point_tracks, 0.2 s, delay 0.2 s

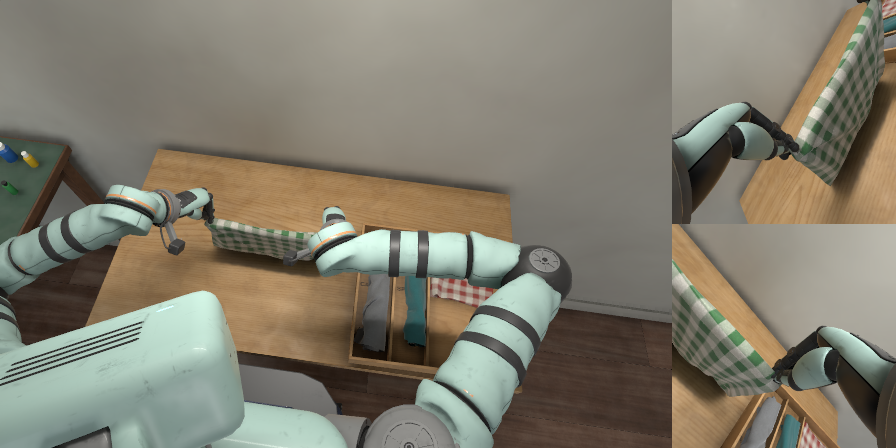R -10 24 865, -2 42 91, 5 -91 42, 0, tips 9 39 103, 18 38 104, 3 43 107. L -261 -10 875, 2 44 90, -54 76 -36, 0, tips 10 -46 102, 18 -41 105, 1 -43 106. Base. Camera 985, 3 -47 -88
0: (330.7, 208.3, 0.756)
1: (329.9, 239.6, 0.861)
2: (330.4, 230.5, 0.870)
3: (0.009, 0.039, 0.103)
4: (0.018, 0.038, 0.104)
5: (0.003, 0.043, 0.107)
10: (186.7, 187.5, 0.768)
11: (203.0, 221.8, 0.872)
12: (209.4, 214.3, 0.879)
13: (0.010, -0.046, 0.102)
14: (0.018, -0.041, 0.105)
15: (0.001, -0.043, 0.106)
base: (0.000, 0.000, 0.000)

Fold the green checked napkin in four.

0: (328.3, 234.5, 0.770)
1: (327.4, 264.0, 0.873)
2: (327.9, 254.8, 0.882)
3: (0.017, 0.066, 0.088)
4: (0.014, 0.020, 0.094)
5: (0.005, 0.028, 0.099)
10: (185.5, 213.3, 0.781)
11: (200.9, 245.6, 0.883)
12: (207.3, 238.2, 0.891)
13: (0.017, -0.068, 0.089)
14: (0.015, -0.021, 0.094)
15: (0.004, -0.033, 0.100)
